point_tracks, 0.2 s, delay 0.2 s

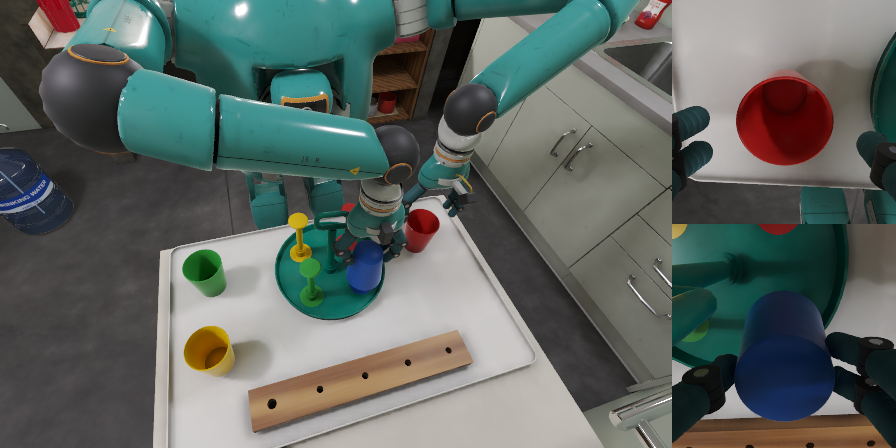R 57 56 591, -4 60 80, 96 -21 20, 49, tips 0 -34 145, 12 32 147, -12 32 147. L 186 -24 662, -4 60 80, -96 20 -20, 88, tips 0 53 146, 12 -52 147, -12 -52 147. Base. Camera 628, 4 -60 -80
0: (375.9, 212.4, 0.494)
1: (348.6, 258.2, 0.584)
2: (384.4, 249.6, 0.597)
3: (0.000, -0.034, 0.145)
4: (0.012, 0.032, 0.147)
5: (-0.012, 0.032, 0.147)
10: (444.7, 167.2, 0.566)
11: (402.1, 216.2, 0.651)
12: (450.5, 205.9, 0.673)
13: (0.000, 0.053, 0.146)
14: (0.012, -0.052, 0.147)
15: (-0.012, -0.052, 0.147)
base: (0.000, 0.000, 0.000)

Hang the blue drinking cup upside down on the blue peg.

0: (375.6, 213.7, 0.497)
1: (352.4, 258.1, 0.588)
2: (380.5, 251.5, 0.598)
3: (0.000, -0.026, 0.144)
4: (0.012, 0.026, 0.146)
5: (-0.012, 0.026, 0.145)
10: (444.0, 168.6, 0.569)
11: (401.9, 217.2, 0.654)
12: (449.6, 207.0, 0.675)
13: (0.000, 0.050, 0.146)
14: (0.012, -0.050, 0.147)
15: (-0.012, -0.050, 0.147)
